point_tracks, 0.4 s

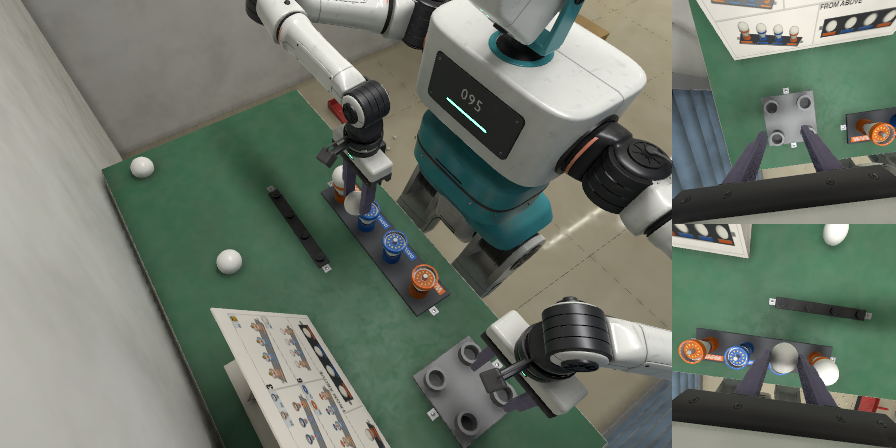R 45 -53 875, -1 53 85, -54 -71 44, 49. L 259 260 669, -1 53 85, -54 -71 44, 64. Base. Camera 848, 1 -53 -85
0: (359.6, 160.9, 0.774)
1: (365.5, 209.5, 0.860)
2: (347.1, 187.1, 0.890)
10: (523.6, 364.9, 0.567)
11: (476.2, 360.5, 0.687)
12: (512.9, 406.2, 0.650)
base: (0.000, 0.000, 0.000)

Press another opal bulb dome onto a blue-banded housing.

0: (361.1, 162.4, 0.775)
1: (365.6, 209.3, 0.863)
2: (349.9, 190.2, 0.890)
10: (523.6, 364.8, 0.567)
11: (476.1, 360.3, 0.687)
12: (512.8, 406.1, 0.650)
